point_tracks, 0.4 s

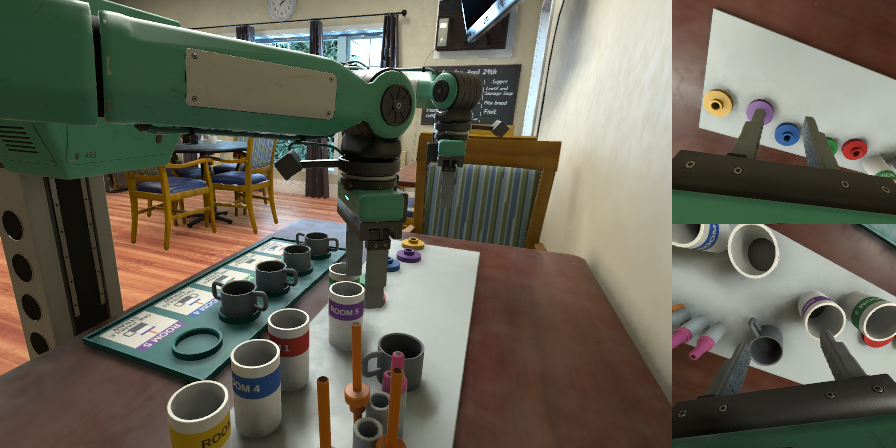R 34 70 470, -3 95 30, -21 -30 93, 77. L 225 -51 778, -2 96 28, -23 27 -93, 42. Base. Camera 326, 2 -96 -28
0: (366.9, 184.5, 0.434)
1: (374.1, 298.5, 0.424)
2: (352.1, 264.3, 0.515)
10: (450.3, 138.5, 0.744)
11: (444.8, 201.4, 0.749)
12: (443.7, 195.1, 0.806)
base: (0.000, 0.000, 0.000)

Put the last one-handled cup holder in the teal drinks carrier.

0: (406.1, 218.1, 0.418)
1: (422.6, 336.1, 0.411)
2: (378.9, 296.1, 0.496)
10: (450.4, 138.6, 0.744)
11: (444.9, 201.5, 0.749)
12: (443.7, 195.2, 0.807)
